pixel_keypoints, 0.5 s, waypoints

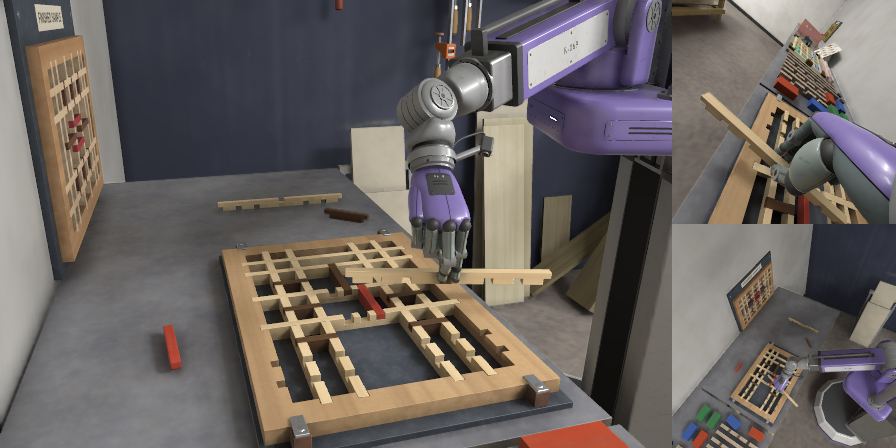R 150 62 783, 0 94 34, 6 34 -94, 8, tips 16 36 122, 24 59 122, 6 57 123, -8 29 64, -17 31 57. Base. Camera 1202, 0 -94 -34

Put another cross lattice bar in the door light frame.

R615439500608561496611571505t501512496i499496499m499493497r499500499l501500501 B475539500
